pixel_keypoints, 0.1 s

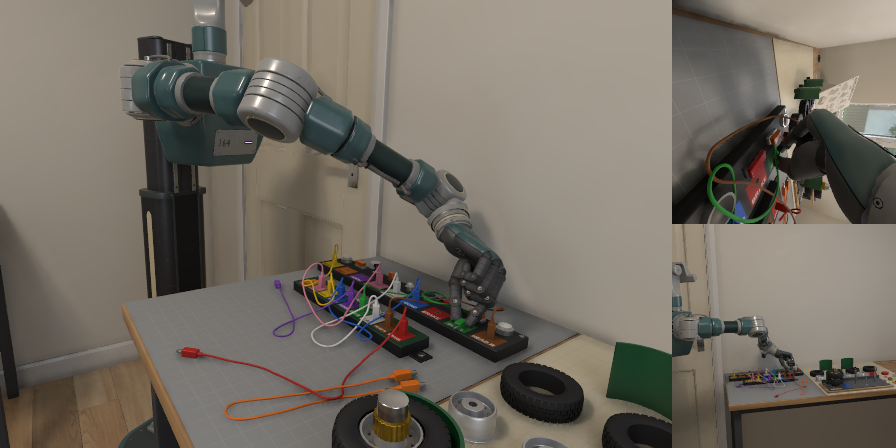R 189 135 623, -42 83 -36, 79 15 -59, 0, tips 14 37 125, 17 57 127, 7 44 71, -10 41 63, -21 39 57. Base. Camera 293, 3 -98 -21

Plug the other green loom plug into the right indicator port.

R650531500620631501633637501t502514495i503483494m500500497r499500497l500501498
